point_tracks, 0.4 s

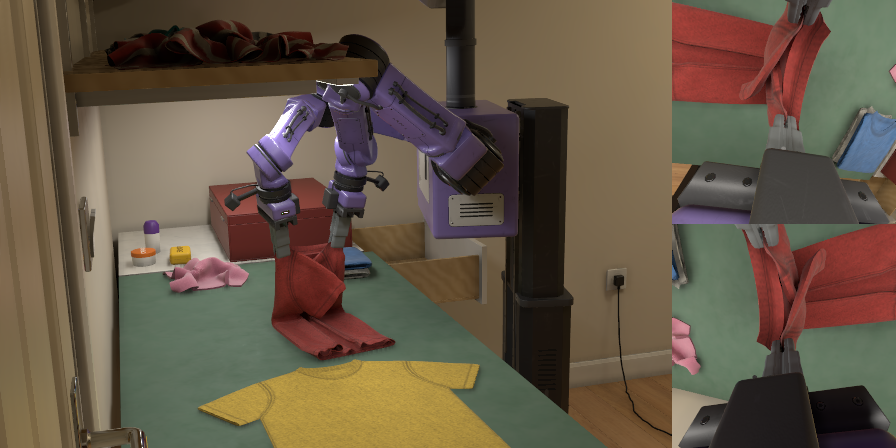R -113 54 1782, 8 88 46, 45 38 -81, 4. L 2 36 1833, -19 92 34, -39 -39 83, 3. Base. Camera 1398, -4 -97 -22
0: (274.0, 197.2, 1.726)
1: (278.4, 246.7, 1.792)
2: (282.9, 251.3, 1.773)
10: (346.9, 187.6, 1.792)
11: (333.9, 237.8, 1.842)
12: (338.0, 242.1, 1.823)
base: (0.000, 0.000, 0.000)

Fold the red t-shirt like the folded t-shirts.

0: (273.8, 197.3, 1.727)
1: (278.6, 247.0, 1.791)
2: (282.4, 250.9, 1.775)
10: (346.6, 187.9, 1.793)
11: (333.9, 238.5, 1.842)
12: (337.6, 242.3, 1.825)
